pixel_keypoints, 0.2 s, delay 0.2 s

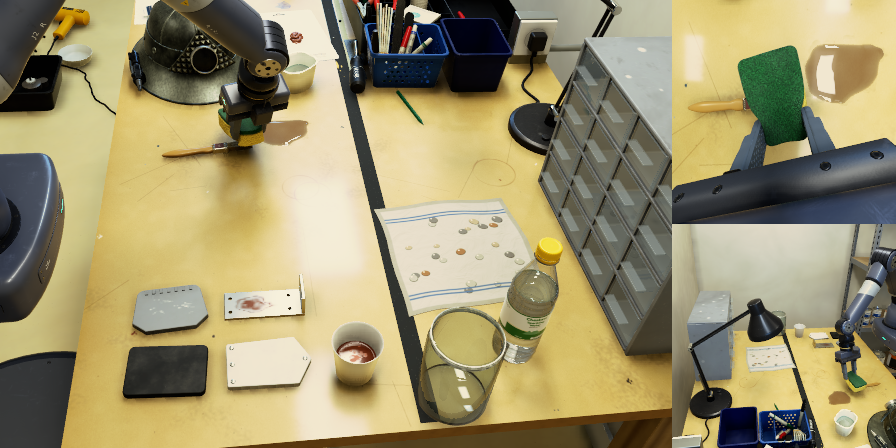R -161 -174 1296, -22 44 87, 89 -27 37, 42. Camera 1602, 5 -72 -69

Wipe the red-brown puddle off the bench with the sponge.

R425297504402360504430350503
